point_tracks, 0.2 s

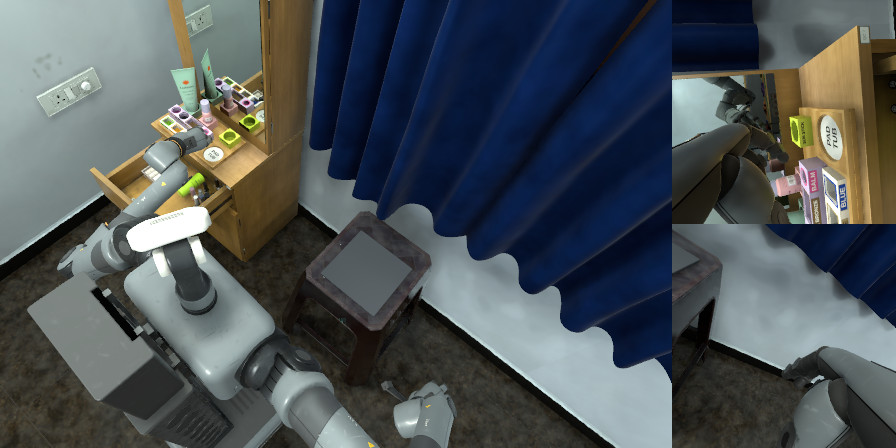R 227 478 1187, -12 50 86, 84 -41 35, 96, tips 17 -13 122, 29 106 123, 6 107 125, -18 107 121. L -465 -278 1413, -38 -37 85, -91 33 -26, 52, tips 17 1 124, 28 -93 125, 6 -44 74, -13 -40 66. Base. Camera 1365, 11 -50 -86
0: (431.8, 390.7, 1.084)
1: (401.6, 410.2, 1.167)
2: (434.5, 386.6, 1.208)
3: (0.017, -0.013, 0.122)
4: (0.029, 0.106, 0.123)
5: (0.006, 0.107, 0.125)
6: (-0.018, 0.107, 0.121)
10: (195.8, 145.5, 1.312)
11: (180.6, 140.5, 1.404)
12: (202.8, 134.3, 1.423)
13: (0.017, 0.001, 0.124)
14: (0.028, -0.093, 0.125)
15: (0.006, -0.044, 0.074)
16: (-0.013, -0.040, 0.066)
base: (0.000, 0.000, 0.000)

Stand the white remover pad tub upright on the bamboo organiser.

10: (189.7, 151.8, 1.307)
11: (176.3, 152.6, 1.406)
12: (198.4, 146.2, 1.426)
13: (0.017, 0.000, 0.124)
15: (0.006, -0.045, 0.074)
base: (0.000, 0.000, -0.001)
